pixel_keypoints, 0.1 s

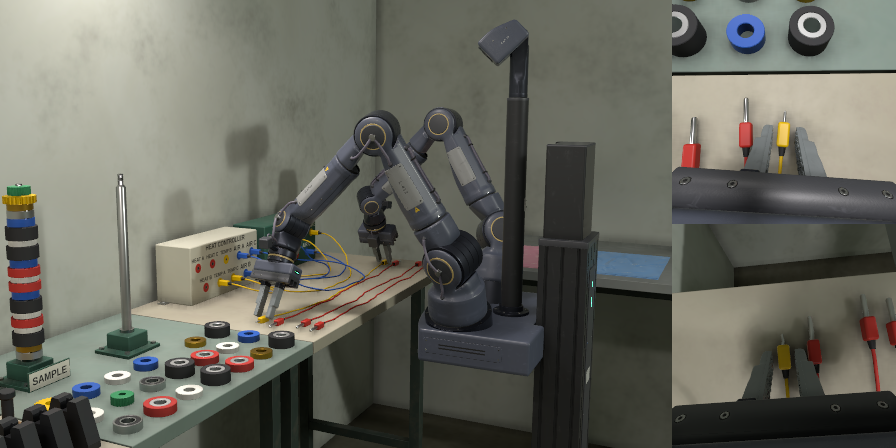R 149 104 2496, 23 78 58, 89 7 -44, 24. L -167 207 1873, -27 92 -28, -84 -8 54, 24. Base. Camera 526, 0 -99 -16

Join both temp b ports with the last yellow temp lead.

R539507500540551500553552500 L443562500421631500436635500 B500500500
